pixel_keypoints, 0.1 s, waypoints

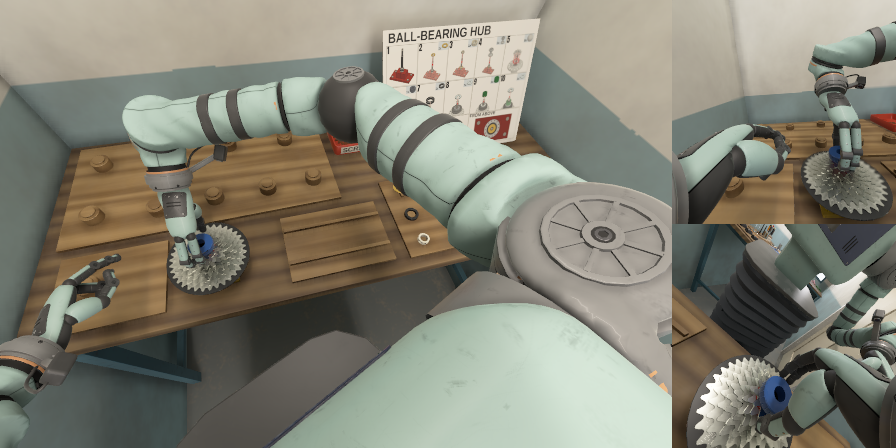R -246 35 527, -6 55 84, 15 83 -53, 54, tips 13 6 105, 18 73 105, 3 73 105. L -317 100 441, 43 -6 90, 60 77 -23, 0, tips 27 -66 80, 24 -92 102, 4 -34 54. Base. Camera 578, 5 -54 -84

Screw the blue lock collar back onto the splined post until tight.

R337470498356504494373553507i499500500m500501500 L179638498294605500288589499t500500499i500500500m500500500 B500499500
